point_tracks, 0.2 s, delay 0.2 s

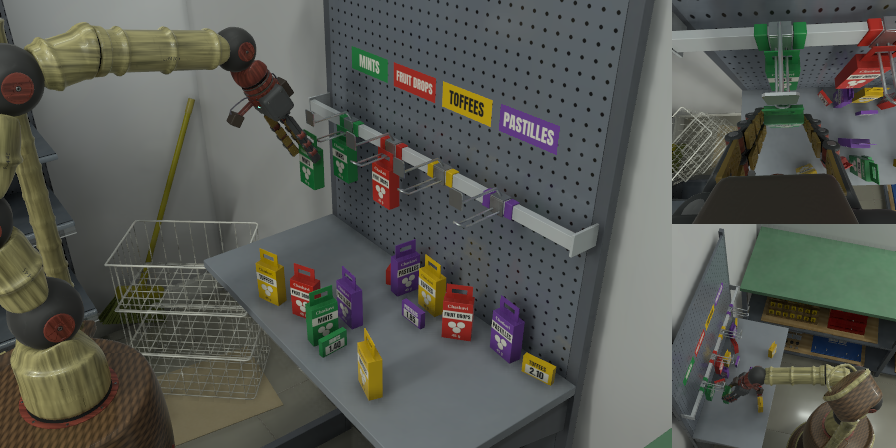R -68 -160 1519, 44 60 67, 56 40 -72, 57. Base. Camera 924, -4 -86 -51
0: (275.2, 108.0, 1.438)
1: (293.8, 141.9, 1.546)
2: (312.9, 153.7, 1.491)
base: (0.000, 0.000, 0.000)

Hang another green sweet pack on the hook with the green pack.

0: (285.7, 109.4, 1.455)
1: (304.2, 142.8, 1.562)
2: (322.7, 154.3, 1.508)
